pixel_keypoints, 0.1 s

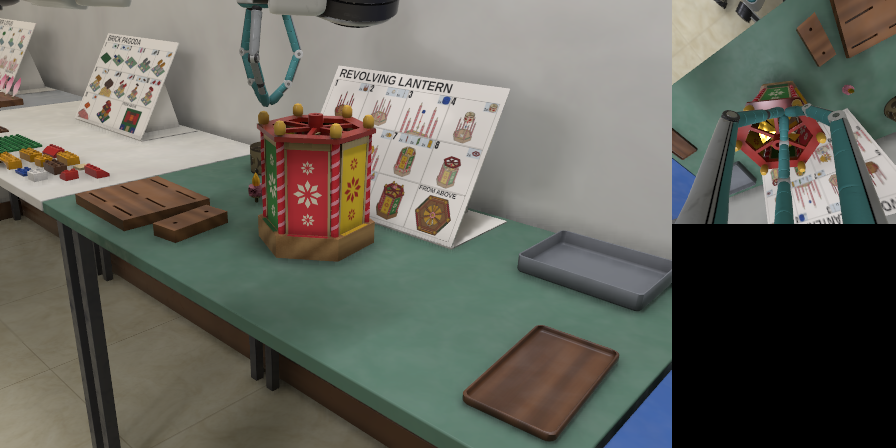R -114 -208 1059, -1 93 36, 24 -35 90, 1, tips 0 -6 199, 6 4 198, -6 4 198. Base. Camera 448, 1 -93 -36

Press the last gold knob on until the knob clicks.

R438202456438321460442318456t500501500i499499500m501499500 B500500500
